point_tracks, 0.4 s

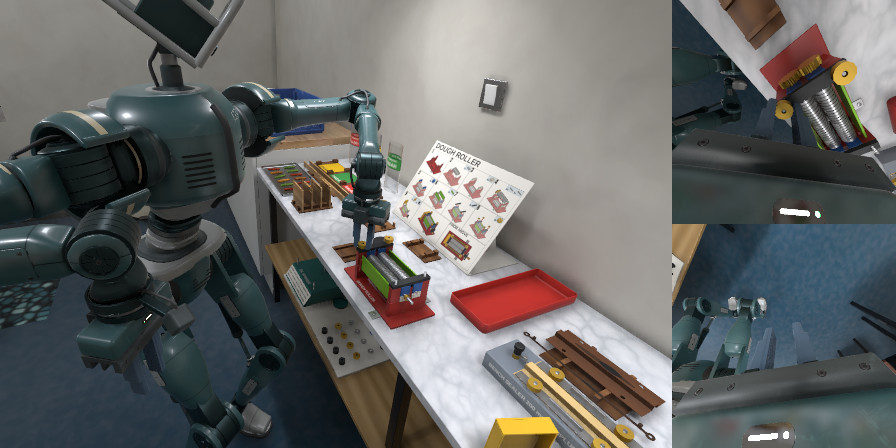R -255 204 488, -4 87 48, -16 47 -87, 25. L 69 49 928, -4 88 48, 91 23 -34, 22. Base. Camera 597, 4 -88 -48
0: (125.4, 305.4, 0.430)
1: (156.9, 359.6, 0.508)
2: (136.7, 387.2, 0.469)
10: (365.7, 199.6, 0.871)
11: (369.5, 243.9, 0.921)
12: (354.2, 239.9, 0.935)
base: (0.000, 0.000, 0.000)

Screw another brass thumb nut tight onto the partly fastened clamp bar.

0: (125.4, 305.7, 0.430)
1: (156.9, 359.8, 0.508)
2: (136.7, 387.5, 0.469)
10: (365.6, 200.0, 0.869)
11: (362.9, 244.4, 0.918)
12: (360.6, 240.3, 0.935)
